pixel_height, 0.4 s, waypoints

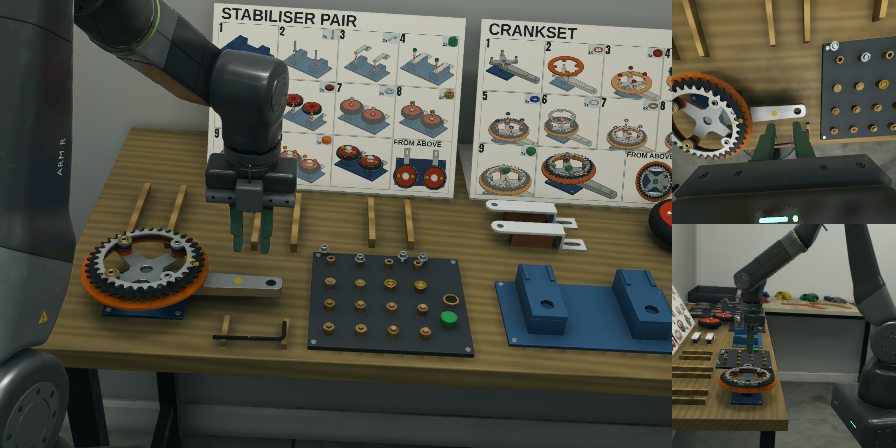R -77 637 862, -1 100 0, 100 1 -1, 24. Base. Camera 737, 3 57 82, 100 -5 0

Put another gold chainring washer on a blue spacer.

R359240089500500499500 B500500500
